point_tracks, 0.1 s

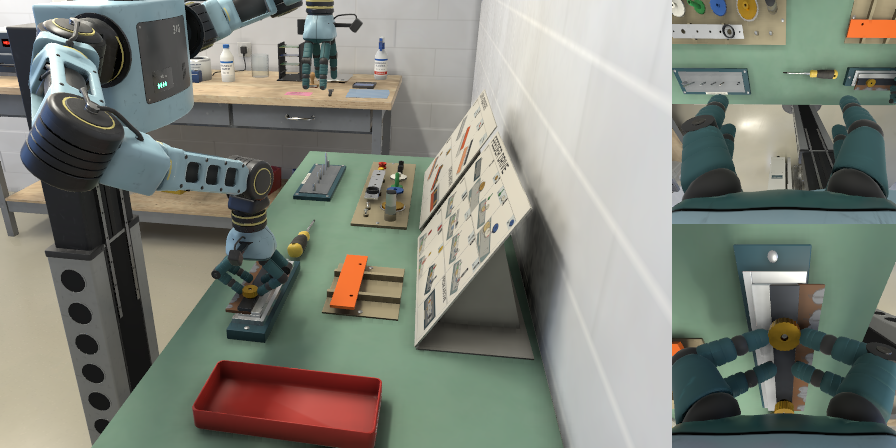R -147 124 1018, 0 91 41, -99 -7 15, 23, tips 19 -19 109, 19 20 109, -19 15 107, -19 -15 107. L -34 -325 1253, 0 91 41, -17 41 -90, 112, tips 19 66 131, 19 -66 131, -19 -66 131, -19 66 131. Base. Camera 577, 0 -91 -41
0: (249.4, 231.9, 0.969)
1: (265.0, 292.8, 1.015)
2: (242.2, 290.7, 1.022)
3: (0.019, -0.019, 0.109)
4: (0.019, 0.020, 0.109)
5: (-0.019, 0.015, 0.107)
6: (-0.019, -0.015, 0.107)
10: (319.1, 19.8, 1.203)
11: (313.4, 82.3, 1.194)
12: (325.2, 72.0, 1.312)
13: (0.019, 0.066, 0.131)
14: (0.019, -0.066, 0.131)
15: (-0.019, -0.066, 0.131)
16: (-0.019, 0.066, 0.131)
base: (0.000, 0.000, 0.000)

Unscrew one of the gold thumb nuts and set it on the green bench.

0: (242.9, 232.3, 0.966)
1: (254.7, 290.3, 1.022)
2: (239.9, 294.2, 1.010)
3: (0.019, -0.016, 0.107)
4: (0.019, 0.015, 0.106)
5: (-0.019, 0.015, 0.106)
6: (-0.019, -0.015, 0.106)
10: (319.2, 19.8, 1.203)
11: (313.5, 82.3, 1.193)
12: (325.3, 72.0, 1.312)
